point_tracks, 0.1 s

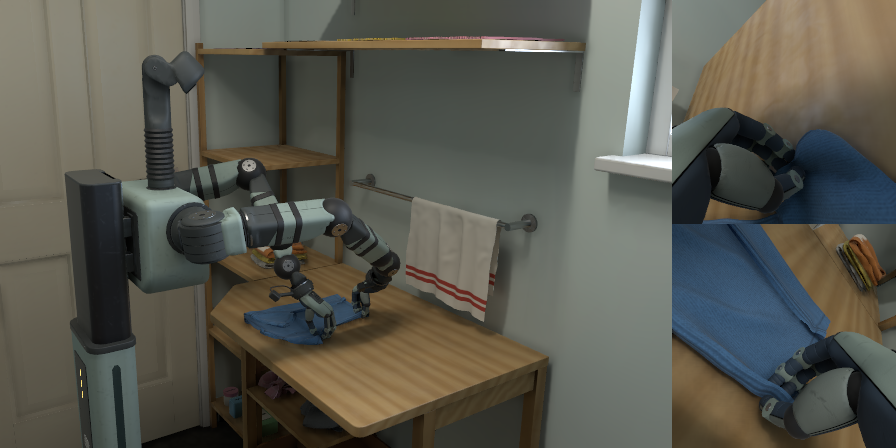R 73 257 1860, -1 97 24, -54 -21 82, 6, tips 14 32 102, 18 50 104, 3 52 104, -11 51 102. L -46 294 1716, -2 97 25, -94 -11 33, 2, tips 14 -36 101, 18 -49 103, 4 -52 103, -11 -51 102. Base. Camera 726, 1 -97 -25
0: (361.4, 273.1, 1.831)
1: (363.3, 314.7, 1.849)
2: (358.0, 311.7, 1.871)
3: (0.014, 0.032, 0.102)
4: (0.018, 0.050, 0.104)
5: (0.003, 0.052, 0.104)
6: (-0.011, 0.051, 0.102)
10: (318.3, 292.1, 1.685)
11: (313.8, 334.3, 1.719)
12: (321.5, 335.7, 1.712)
13: (0.014, -0.036, 0.101)
14: (0.018, -0.049, 0.103)
15: (0.004, -0.052, 0.103)
16: (-0.011, -0.051, 0.102)
base: (0.000, 0.000, 0.000)

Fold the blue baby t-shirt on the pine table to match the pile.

0: (361.2, 273.7, 1.832)
1: (362.5, 314.9, 1.852)
2: (358.5, 312.7, 1.869)
3: (0.015, 0.046, 0.096)
4: (0.017, 0.041, 0.101)
5: (0.003, 0.047, 0.103)
6: (-0.011, 0.049, 0.102)
10: (317.5, 292.6, 1.686)
11: (313.3, 334.9, 1.720)
12: (320.4, 336.1, 1.714)
13: (0.015, -0.046, 0.097)
14: (0.018, -0.042, 0.101)
15: (0.004, -0.049, 0.103)
16: (-0.011, -0.048, 0.102)
